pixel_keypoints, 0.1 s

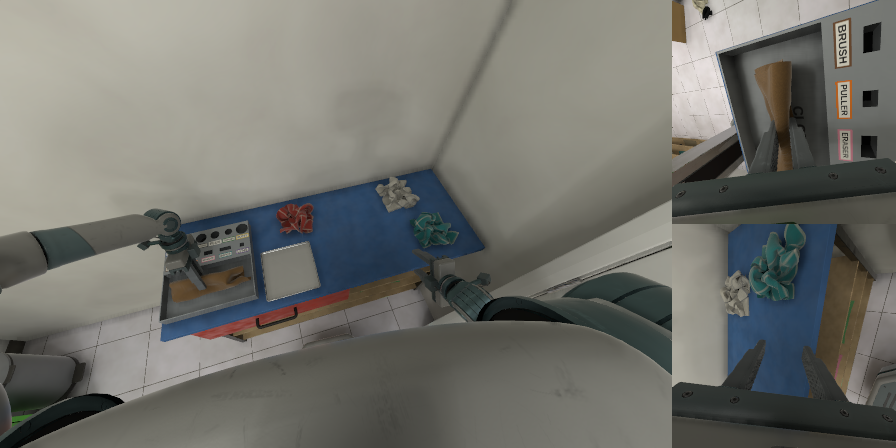R 272 126 789, -15 -22 96, 15 96 24, 61. L -455 202 808, 10 80 60, -25 -56 79, 16. Base. Head -12 58. Camera 1611, 0 -53 -85

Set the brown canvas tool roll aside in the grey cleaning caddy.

R601578500579538500581571500 L350549500367583495365591505
